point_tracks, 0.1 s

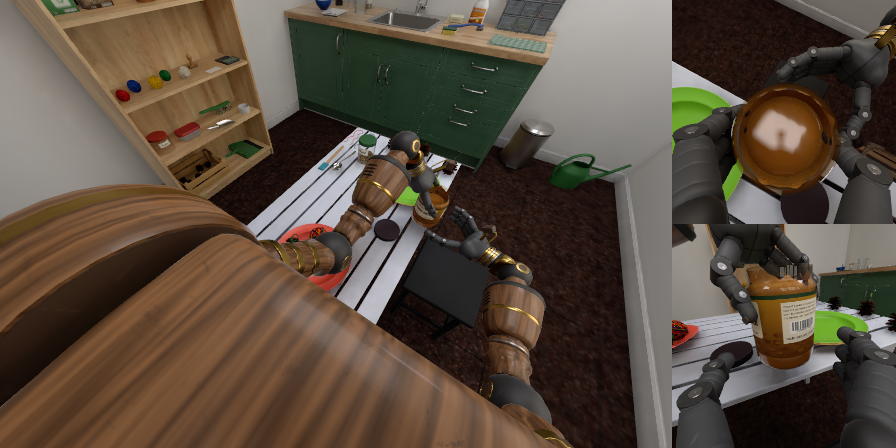R 355 -1 743, -59 -61 53, 81 -48 35, 118, tips 0 -68 145, 23 67 147, 0 67 147, -23 67 147. L 314 -75 735, 56 56 60, -16 79 -59, 87, tips 0 54 144, 23 -47 146, 0 -51 146, -23 -48 146. Camera 673, 0 -59 -80
0: (475.5, 246.8, 0.679)
1: (428.3, 233.0, 0.719)
2: (455.0, 213.2, 0.767)
3: (0.000, -0.068, 0.145)
4: (0.023, 0.067, 0.147)
5: (0.000, 0.067, 0.147)
6: (-0.023, 0.067, 0.147)
10: (418.3, 174.8, 0.663)
11: (432.2, 212.6, 0.704)
12: (429.3, 188.7, 0.767)
13: (0.000, 0.054, 0.144)
14: (0.023, -0.047, 0.146)
15: (0.000, -0.051, 0.146)
16: (-0.023, -0.048, 0.146)

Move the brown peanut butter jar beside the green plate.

0: (466.8, 241.6, 0.694)
1: (421.2, 228.2, 0.734)
2: (447.8, 209.2, 0.782)
3: (0.000, -0.069, 0.145)
10: (418.3, 174.4, 0.662)
11: (432.1, 210.5, 0.707)
12: (429.6, 189.9, 0.761)
13: (0.000, 0.016, 0.139)
14: (0.023, -0.026, 0.144)
15: (0.000, -0.028, 0.145)
16: (-0.023, -0.026, 0.144)
